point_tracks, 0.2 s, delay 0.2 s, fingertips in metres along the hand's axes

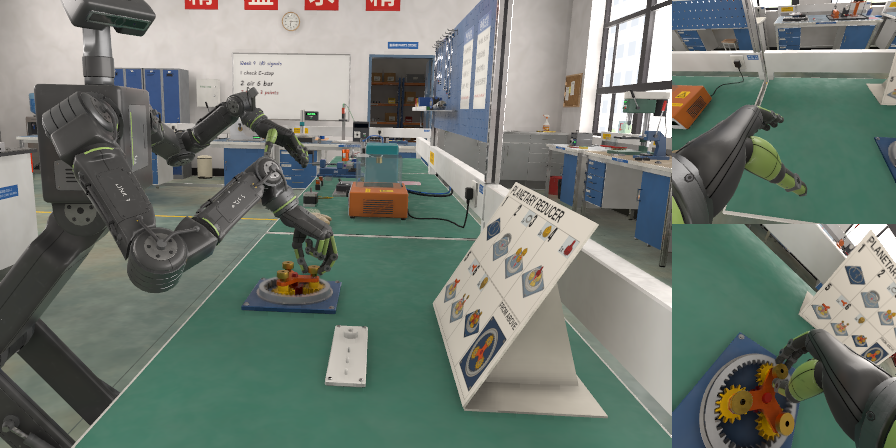R -47 92 1199, -1 98 21, 100 3 -5, 19, tips 14 28 124, 24 63 125, 6 62 125, -10 40 59, -21 40 53. L -143 -179 1596, 17 93 -34, -95 5 -32, 96, tips 15 12 123, 21 -106 124, 4 -106 125, -13 -107 122, -28 -104 102. Base. Camera 399, 2 -98 -20
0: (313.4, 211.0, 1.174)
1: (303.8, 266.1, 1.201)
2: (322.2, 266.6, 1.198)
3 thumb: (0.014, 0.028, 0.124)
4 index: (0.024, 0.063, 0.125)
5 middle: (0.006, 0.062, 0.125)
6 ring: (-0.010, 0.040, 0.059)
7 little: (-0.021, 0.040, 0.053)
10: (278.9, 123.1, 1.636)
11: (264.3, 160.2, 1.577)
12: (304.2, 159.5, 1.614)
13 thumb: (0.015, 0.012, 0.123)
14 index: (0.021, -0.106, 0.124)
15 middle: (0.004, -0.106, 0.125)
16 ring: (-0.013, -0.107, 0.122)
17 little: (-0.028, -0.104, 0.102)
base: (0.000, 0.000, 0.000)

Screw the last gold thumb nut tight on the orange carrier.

0: (313.9, 210.5, 1.175)
1: (302.6, 266.9, 1.191)
2: (323.8, 265.0, 1.208)
3 thumb: (0.014, 0.024, 0.124)
4 index: (0.024, 0.068, 0.125)
5 middle: (0.006, 0.066, 0.125)
6 ring: (-0.010, 0.040, 0.060)
7 little: (-0.021, 0.040, 0.054)
10: (279.0, 123.2, 1.637)
11: (264.3, 160.2, 1.578)
12: (304.3, 159.5, 1.615)
